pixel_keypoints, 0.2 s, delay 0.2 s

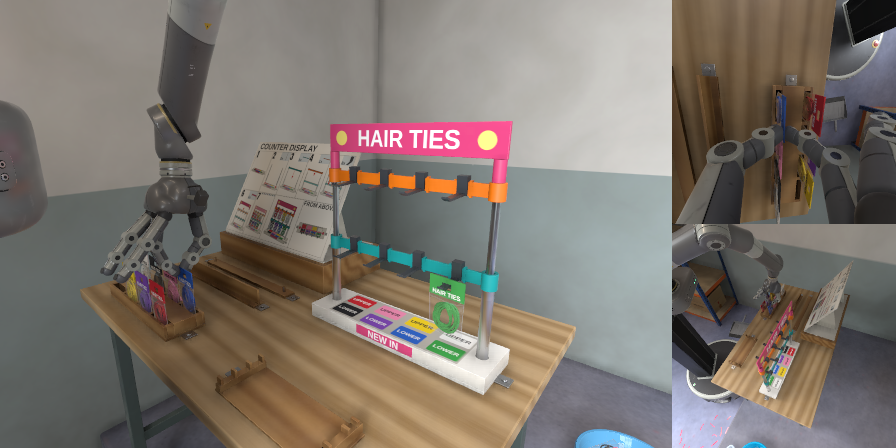R -313 83 752, -1 99 10, -69 6 -73, 0, tips 0 -12 175, 30 113 167, 0 8 178, -30 117 163. Base. Camera 375, -1 -97 -25

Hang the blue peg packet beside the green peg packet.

R346438467355529472345531471t500511495i500494504m500483492r500487509 B500500500
